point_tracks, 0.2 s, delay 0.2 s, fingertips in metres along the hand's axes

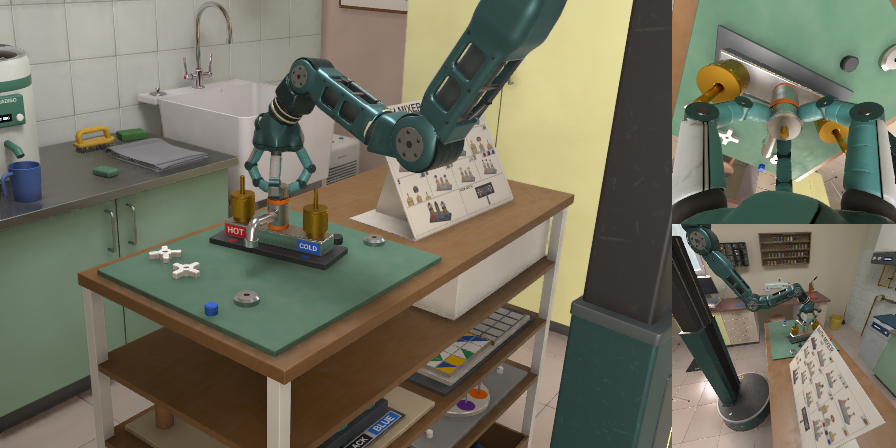R -109 -55 1402, -4 93 36, 85 22 -48, 33, tips 0 -25 136, 22 13 136, -21 12 137. Base. Camera 568, 4 -94 -35
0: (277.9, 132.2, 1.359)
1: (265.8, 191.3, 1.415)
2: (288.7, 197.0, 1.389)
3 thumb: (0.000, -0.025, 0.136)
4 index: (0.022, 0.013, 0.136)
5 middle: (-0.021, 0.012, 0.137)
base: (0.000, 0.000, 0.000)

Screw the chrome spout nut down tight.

0: (278.1, 132.1, 1.359)
1: (261.8, 194.1, 1.399)
2: (293.5, 194.2, 1.405)
3 thumb: (0.000, -0.029, 0.136)
4 index: (0.025, 0.014, 0.137)
5 middle: (-0.025, 0.014, 0.137)
